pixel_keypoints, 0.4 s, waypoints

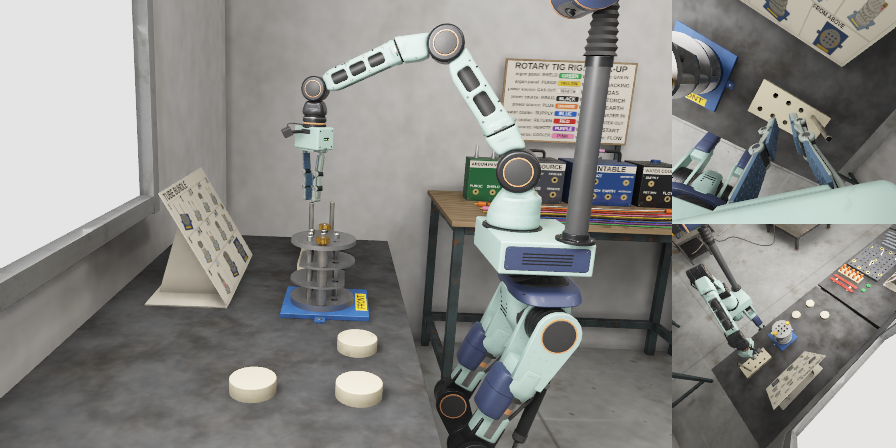R -66 -85 1607, -5 97 23, -70 -19 69, 22. Base. Camera 1360, 4 -97 -23

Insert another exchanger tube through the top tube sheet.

R477385562479447563471445559 B500500500
